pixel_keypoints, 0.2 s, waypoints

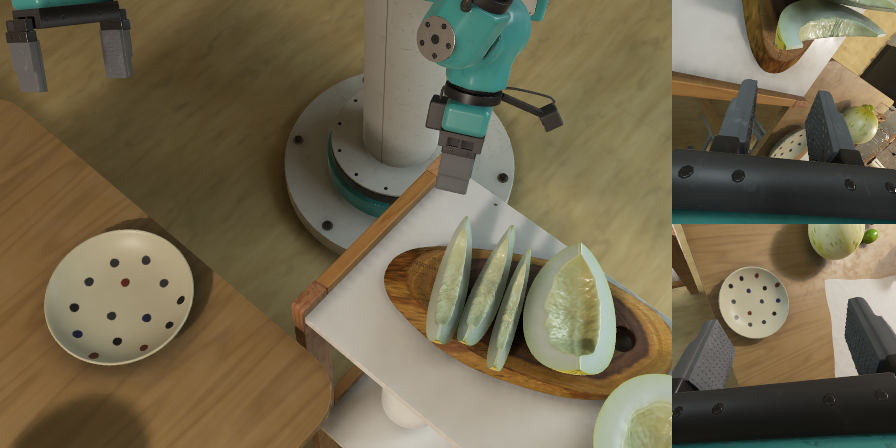R -274 -159 979, 9 96 26, -67 25 -70, 94. L 150 -63 1170, -14 89 44, -23 40 -89, 43. Camera 1123, -2 -49 -87

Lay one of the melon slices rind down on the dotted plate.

L645314505622460505628434505
